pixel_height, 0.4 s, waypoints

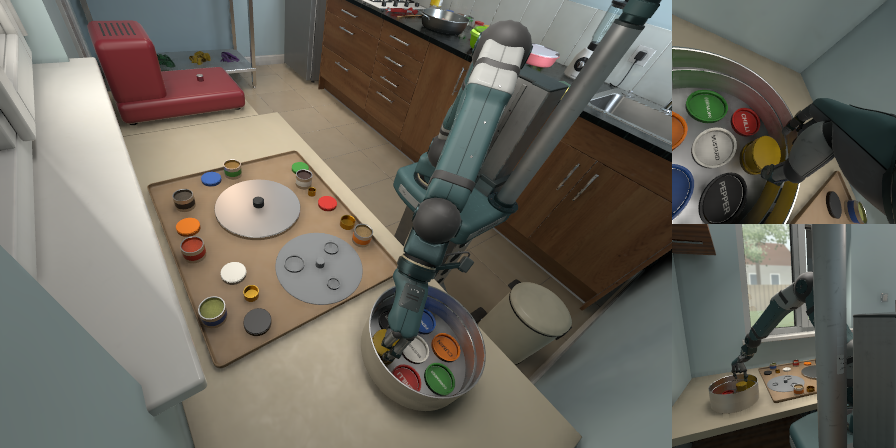R 179 547 250, -8 100 2, -30 -1 -95, 39, tips 15 10 124, 15 83 126, 6 43 71. Base. Camera 626, 10 71 69, 99 -14 0

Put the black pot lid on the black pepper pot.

R378316138500500500501t500500500i500500500m500500503 B500500500
